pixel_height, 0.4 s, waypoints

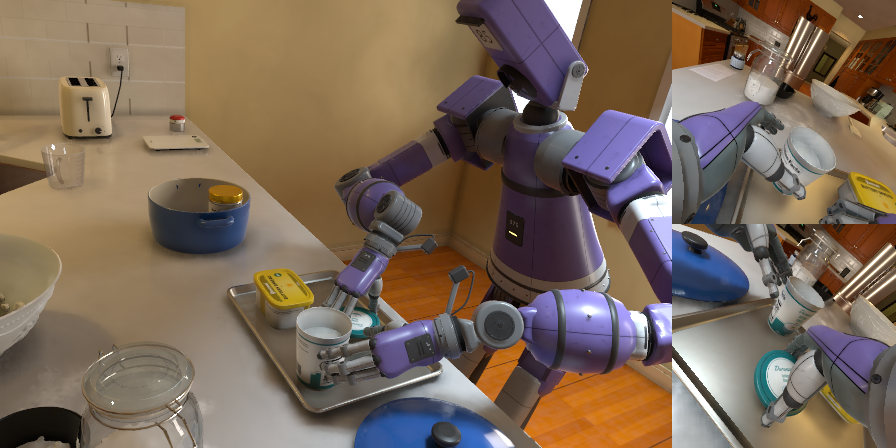R 98 555 852, -1 100 -1, -66 -2 -75, 91, tips 16 -9 124, 21 97 125, 4 98 125, -12 93 121. L 76 491 692, -65 50 57, 66 0 75, 93, tips 15 5 125, 21 -103 125, 4 -104 126, -12 -104 122. Camera 588, 4 39 92, 99 -11 0

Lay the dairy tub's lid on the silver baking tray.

R354328017500500500485t499539502i498477501m500483499r501495500 L374310169500501500503t500507499i500497499m500498500r500498500
